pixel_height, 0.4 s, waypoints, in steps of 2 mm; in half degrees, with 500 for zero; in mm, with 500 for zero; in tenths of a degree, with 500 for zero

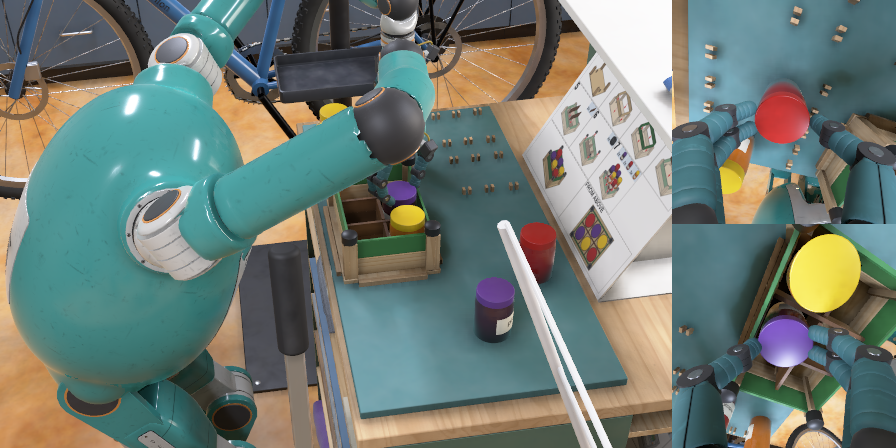R 73 942 1300, 0 100 0, -80 0 -60, 45, tips 0 -31 145, 12 31 146, -12 32 146. L 79 950 1538, 0 100 0, 39 0 -92, 53, tips 0 35 145, 12 -35 146, -12 -35 147. Base. Camera 1935, -2 62 79, 100 4 0

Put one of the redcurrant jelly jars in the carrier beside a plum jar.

R399187496500500500503t500497500i500502500m500502500 L396115492500500500478t500468489i500525493m500526493 B500500500
